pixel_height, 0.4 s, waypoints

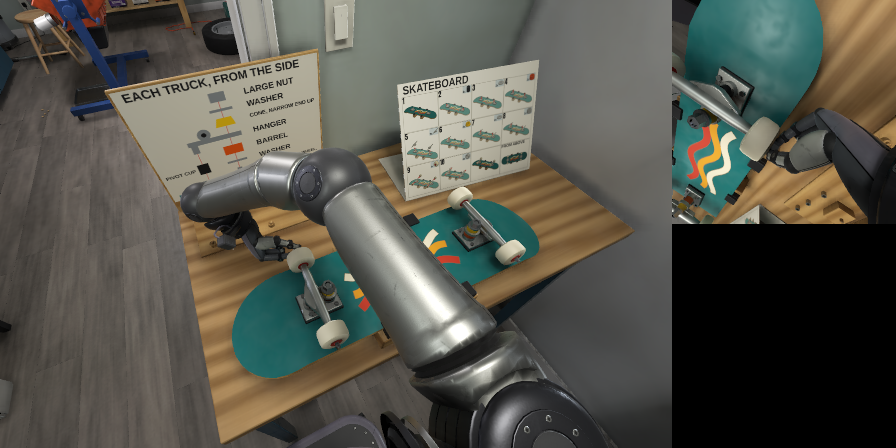R -87 532 346, 97 24 5, -24 97 -10, 3, tips 13 28 104, 14 49 106, 6 38 52, -8 35 47. Base. Head -25 52. Camera 636, 0 79 62, 100 0 0

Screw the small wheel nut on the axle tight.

R293249105493500515502t500498500i500502500m500500500r500499500 B500500500
